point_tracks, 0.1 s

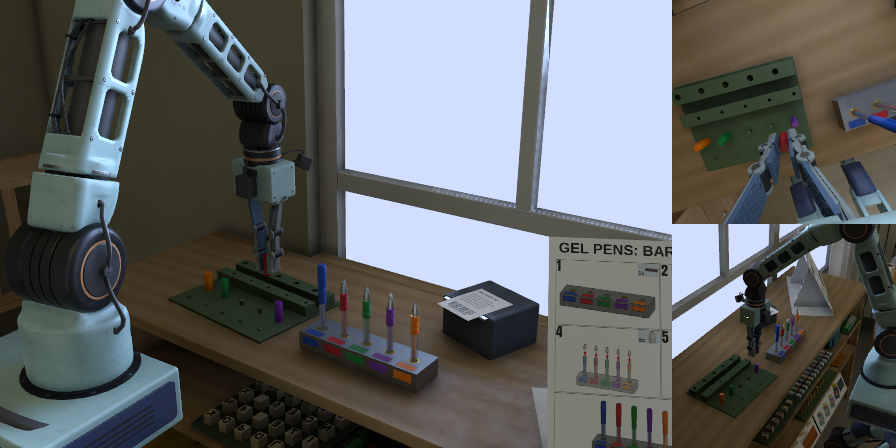R -120 64 1362, 2 94 35, 75 22 -63, 13. Camera 644, -1 -94 -34
0: (263.6, 194.4, 1.320)
1: (260.5, 256.7, 1.372)
2: (273.6, 261.4, 1.351)

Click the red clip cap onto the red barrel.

0: (277.8, 179.0, 1.283)
1: (276.4, 244.6, 1.331)
2: (284.8, 247.4, 1.319)
